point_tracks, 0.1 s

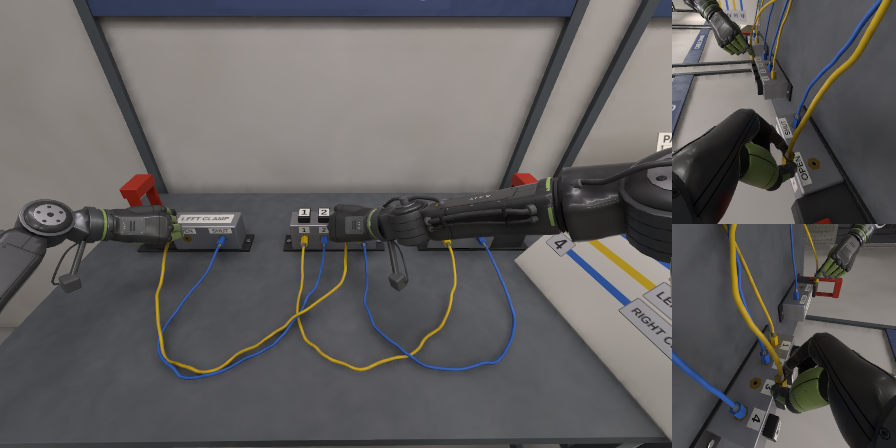R 23 20 677, 1 4 100, -100 0 1, 3, tips 16 34 124, 16 59 125, 7 45 62, -10 43 56, -22 42 51. L -375 22 675, -2 4 100, -100 1 -2, 4, tips 15 -33 124, 16 -59 125, 7 -45 63, -10 -43 56, -22 -42 51. Base. Head 0 37. Camera 532, 0 -79 -61
0: (346.5, 231.1, 0.557)
1: (350.0, 231.5, 0.677)
2: (340.2, 231.5, 0.677)
3: (0.016, 0.034, 0.124)
4: (0.016, 0.059, 0.125)
5: (0.007, 0.045, 0.062)
6: (-0.010, 0.043, 0.056)
7: (-0.022, 0.042, 0.051)
10: (138.7, 231.8, 0.555)
11: (167.5, 232.6, 0.674)
12: (178.0, 232.4, 0.675)
13: (0.015, -0.033, 0.124)
14: (0.016, -0.059, 0.125)
15: (0.007, -0.045, 0.063)
16: (-0.010, -0.043, 0.056)
17: (-0.022, -0.042, 0.051)
base: (0.000, 0.000, 0.000)
head: (-0.001, 0.651)

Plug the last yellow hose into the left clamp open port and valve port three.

0: (346.1, 231.2, 0.557)
1: (348.7, 231.4, 0.677)
2: (340.1, 231.4, 0.677)
3: (0.018, 0.057, 0.115)
4: (0.020, 0.037, 0.116)
5: (0.007, 0.044, 0.063)
7: (-0.021, 0.041, 0.051)
10: (138.4, 232.0, 0.555)
11: (168.3, 232.8, 0.674)
12: (177.1, 232.7, 0.675)
13: (0.017, -0.045, 0.121)
14: (0.018, -0.047, 0.121)
15: (0.007, -0.044, 0.063)
17: (-0.021, -0.042, 0.051)
